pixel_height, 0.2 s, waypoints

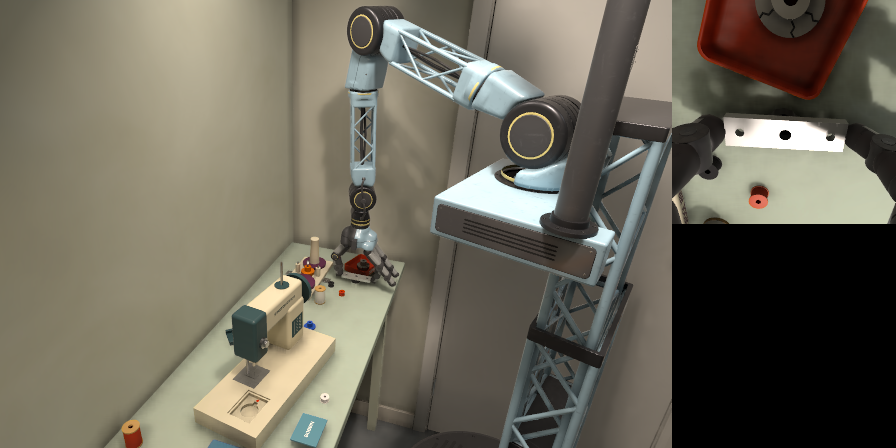R 93 784 1312, -1 100 1, 95 1 -31, 93, tips 0 -58 176, 30 122 159, 0 58 178, -30 124 157. Camera 817, 1 42 91, 100 -3 0

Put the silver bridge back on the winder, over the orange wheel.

R356273033500500500484t500507500i500496504m500484500r500493506
